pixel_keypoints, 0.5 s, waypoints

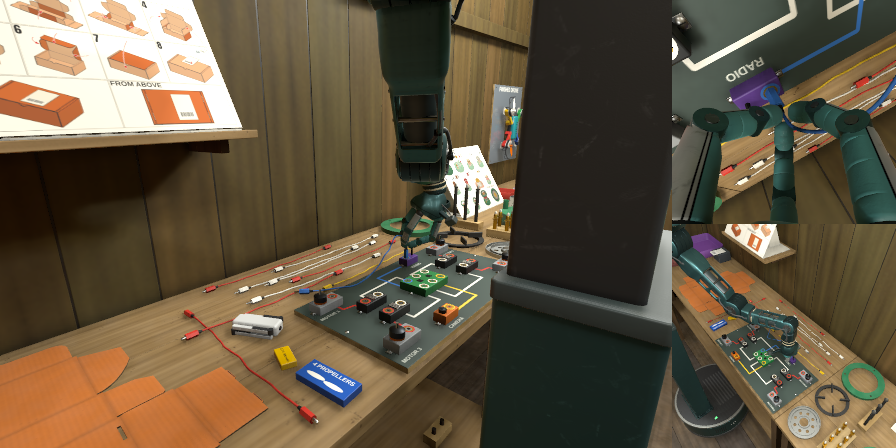R 194 50 1000, -44 84 31, -89 -45 -4, 7, tips 0 -10 148, 12 7 151, -11 6 150. Base. Camera 396, -3 -96 -27

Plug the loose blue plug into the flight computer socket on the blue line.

R594441486576505487563496486t500492504i504502501m495503502 B500500500
